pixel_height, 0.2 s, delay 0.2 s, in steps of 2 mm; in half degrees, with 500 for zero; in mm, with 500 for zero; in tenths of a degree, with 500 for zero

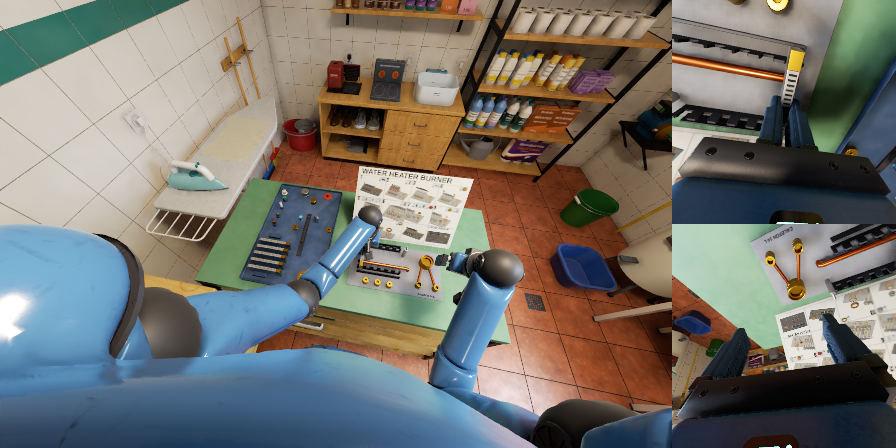R 353 611 269, 16 90 40, -93 0 36, 94. L 106 787 414, 0 100 0, -98 0 18, 11. Base. Camera 1718, 0 82 57, 100 0 0

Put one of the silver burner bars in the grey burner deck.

R456266553 L362250465500500500515 B500500500
